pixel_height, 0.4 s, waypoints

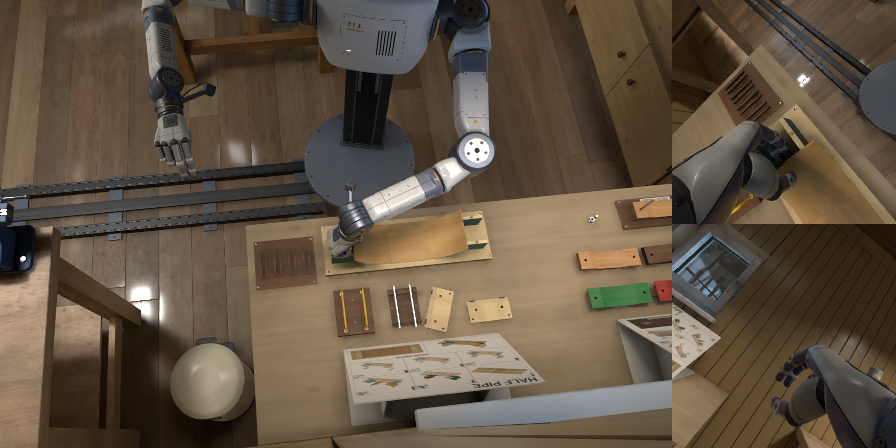R -330 1196 575, 19 62 -76, 15 -79 -60, 22, tips 15 28 124, 24 65 125, 6 65 125, -10 40 66, -22 39 59. L 64 1455 492, 50 87 4, 87 -50 4, 18, tips 15 -30 124, 23 -63 125, 6 -63 125, -10 -41 64, -21 -39 57. Base. Camera 1528, 1 94 35, 100 -1 0

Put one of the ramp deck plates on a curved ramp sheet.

R189171332500500500501t500500500r500500500l500500500 L352240075500500500501t500500500i500500500m500500500r500500502l500500502 B500500500
